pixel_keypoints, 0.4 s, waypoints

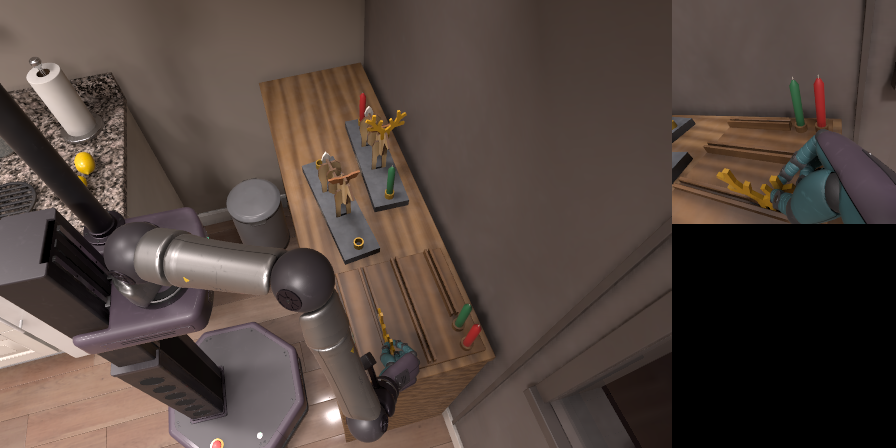R 133 288 1056, -16 -23 96, 97 -23 11, 0, tips 15 38 124, 17 54 125, 6 44 70, -10 40 62, -21 40 56. Base. Camera 1142, -4 -54 -84

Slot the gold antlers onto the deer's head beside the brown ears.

R558679459544639465556638463t501509497i501490497m500500496r500500496l500500498 B500500500
